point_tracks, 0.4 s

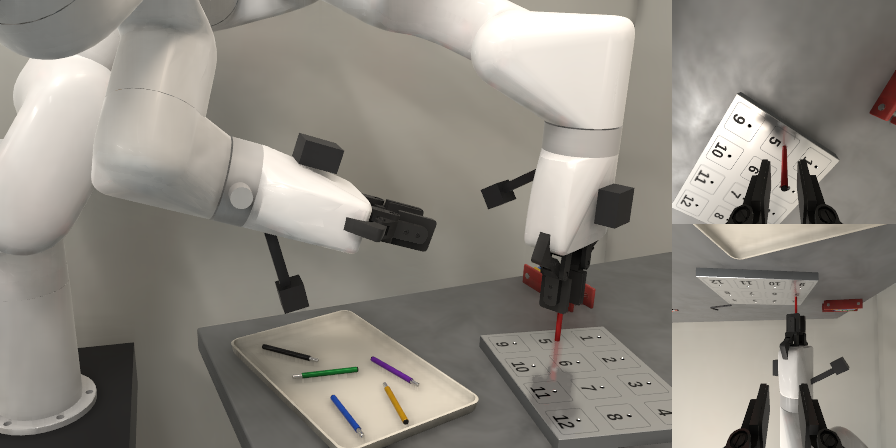R 62 0 690, 92 23 31, -24 -31 92, 26. L 247 66 790, -1 95 32, 72 -21 66, 24. Camera 395, 1 -95 -32
0: (281.0, 192.7, 0.652)
1: (408.3, 231.0, 0.668)
2: (392.9, 215.8, 0.711)
10: (575.3, 176.6, 0.752)
11: (572.5, 278.1, 0.804)
12: (551.8, 288.9, 0.775)

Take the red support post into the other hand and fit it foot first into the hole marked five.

0: (280.7, 192.7, 0.652)
1: (408.0, 230.9, 0.668)
2: (392.6, 215.8, 0.711)
10: (575.7, 173.4, 0.751)
11: (576.0, 273.8, 0.807)
12: (549.5, 287.5, 0.770)
